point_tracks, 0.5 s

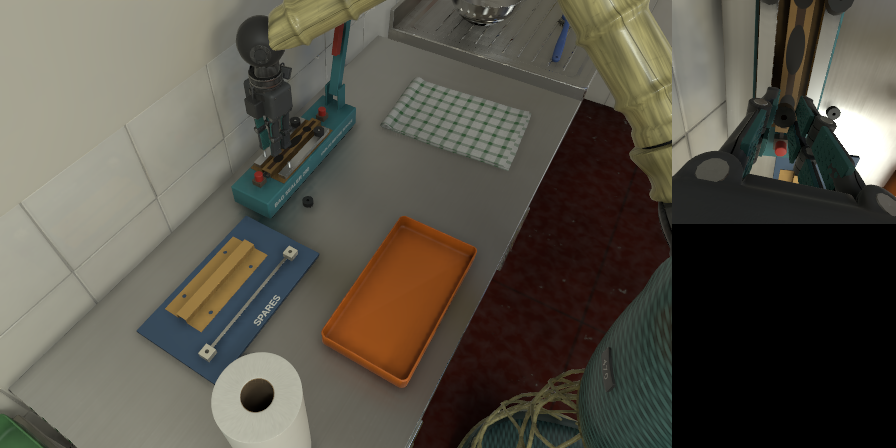R -130 -177 1052, 1 62 78, 76 50 -41, 21. Base. Camera 832, -1 -62 -78
0: (267.3, 92.9, 0.958)
1: (267.0, 135.4, 1.060)
2: (280.8, 143.9, 1.043)
base: (0.000, 0.000, 0.000)

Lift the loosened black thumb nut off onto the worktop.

0: (312.9, 107.4, 0.947)
1: (316.3, 147.7, 1.052)
2: (314.7, 159.3, 1.030)
base: (0.000, 0.000, 0.001)
